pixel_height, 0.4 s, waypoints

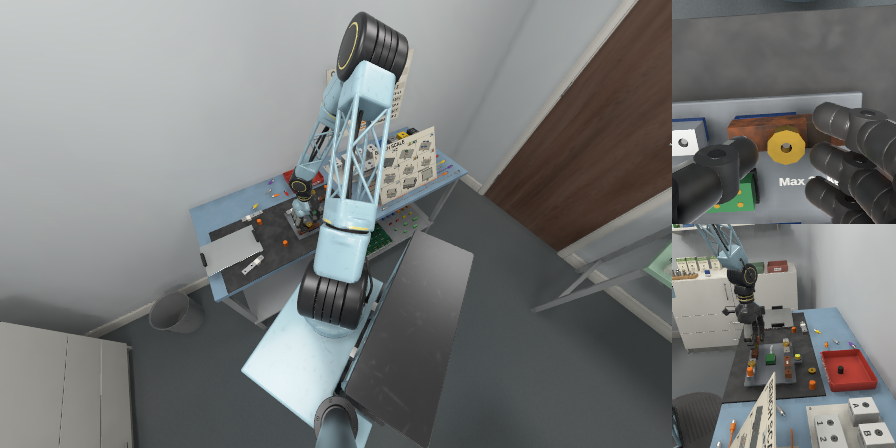R -129 871 621, 0 100 0, -91 0 -41, 36, tips 0 -30 176, 30 28 178, 0 29 178, -30 28 178. Base. Camera 968, 0 82 57, 100 0 0

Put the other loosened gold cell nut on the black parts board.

R308221097500587500501t500499500i500499500m500500500r500500500 B500500500
